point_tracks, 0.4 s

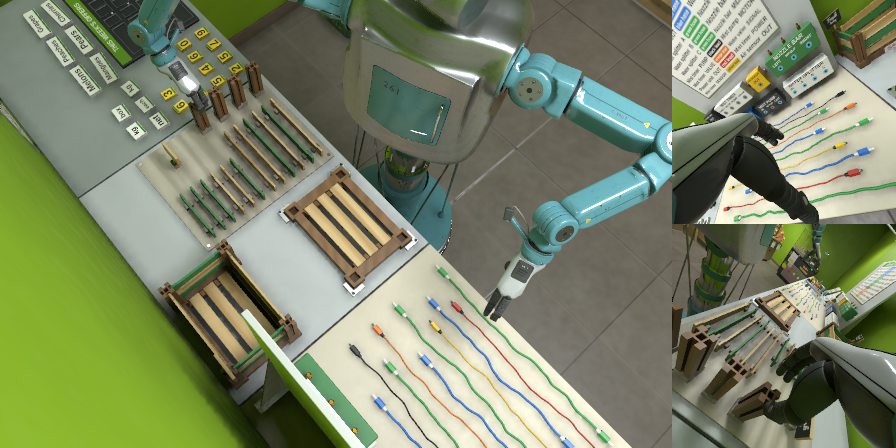R -380 -334 1570, 0 38 92, 65 70 -29, 40, tips 15 19 124, 24 74 125, 7 75 126. L 366 149 1299, 0 38 93, 49 -80 33, 96, tips 15 12 123, 21 -106 124, 4 -106 125. Base. Camera 1476, 0 -38 -92
0: (183.1, 71.1, 1.459)
1: (187.2, 91.7, 1.579)
2: (200.3, 106.1, 1.561)
3: (0.015, 0.019, 0.124)
4: (0.024, 0.074, 0.125)
5: (0.007, 0.075, 0.126)
10: (514.9, 273.9, 1.188)
11: (509.6, 268.4, 1.319)
12: (488.7, 312.3, 1.280)
13: (0.015, 0.012, 0.123)
14: (0.021, -0.106, 0.124)
15: (0.004, -0.106, 0.125)
base: (0.000, 0.000, 0.000)

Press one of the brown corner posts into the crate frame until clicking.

0: (182.6, 71.3, 1.461)
1: (186.7, 91.9, 1.581)
2: (199.9, 106.2, 1.564)
3: (0.015, 0.018, 0.124)
10: (515.0, 274.0, 1.188)
11: (509.7, 268.5, 1.319)
12: (488.9, 312.3, 1.280)
